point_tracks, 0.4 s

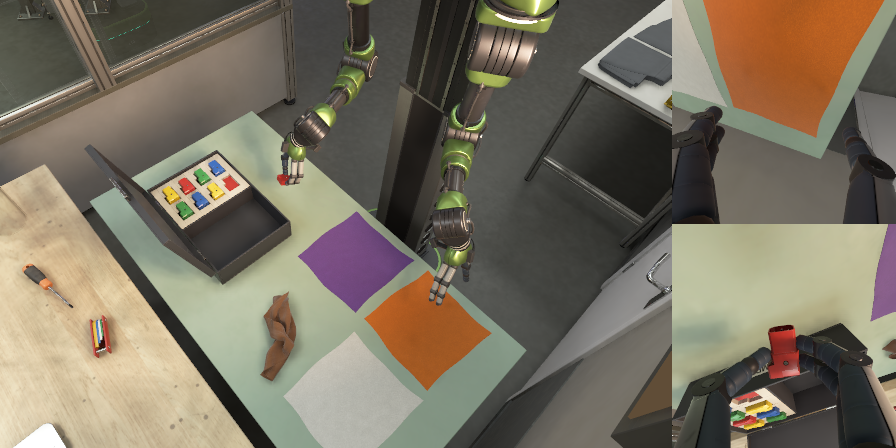R -155 -153 1444, -26 74 62, 46 66 -60, 26, tips 0 -23 145, 12 20 146, -12 22 147. L 318 174 1222, -4 88 47, 72 -30 62, 126, tips 0 75 145, 12 -74 147, -12 -74 147. Base. Camera 2084, 3 -55 -83
0: (295.0, 144.6, 1.370)
1: (284.7, 171.8, 1.458)
2: (290.3, 180.3, 1.430)
3: (0.000, -0.023, 0.145)
4: (0.012, 0.020, 0.146)
5: (-0.012, 0.022, 0.147)
10: (458.0, 249.0, 1.166)
11: (465.1, 276.6, 1.267)
12: (435.1, 297.0, 1.176)
13: (0.000, 0.075, 0.145)
14: (0.012, -0.074, 0.147)
15: (-0.012, -0.074, 0.147)
base: (0.000, 0.000, 0.000)

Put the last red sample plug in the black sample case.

0: (292.3, 141.9, 1.373)
1: (279.7, 171.9, 1.445)
2: (280.7, 176.8, 1.421)
3: (0.000, -0.013, 0.142)
4: (0.012, 0.013, 0.144)
5: (-0.012, 0.012, 0.144)
10: (458.1, 248.9, 1.166)
11: (465.2, 276.5, 1.267)
12: (435.2, 296.9, 1.176)
